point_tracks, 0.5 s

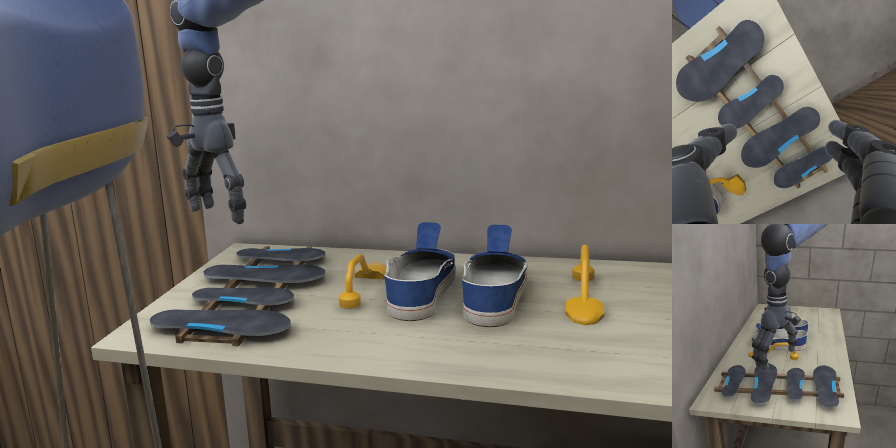R -226 -35 1376, 6 96 27, -60 -18 78, 119, tips 0 -74 177, 15 68 178, -15 68 178. Base. Camera 517, -6 -96 -28
0: (210.2, 142.7, 1.343)
1: (235.1, 210.9, 1.322)
2: (200.4, 199.0, 1.430)
3: (0.000, -0.074, 0.177)
4: (0.015, 0.068, 0.178)
5: (-0.015, 0.068, 0.178)
base: (0.000, 0.000, 0.000)

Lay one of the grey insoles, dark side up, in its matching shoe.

0: (213.4, 167.2, 1.405)
1: (212.2, 235.1, 1.380)
2: (226.7, 217.3, 1.498)
3: (0.000, -0.068, 0.177)
4: (0.015, 0.060, 0.178)
5: (-0.015, 0.060, 0.178)
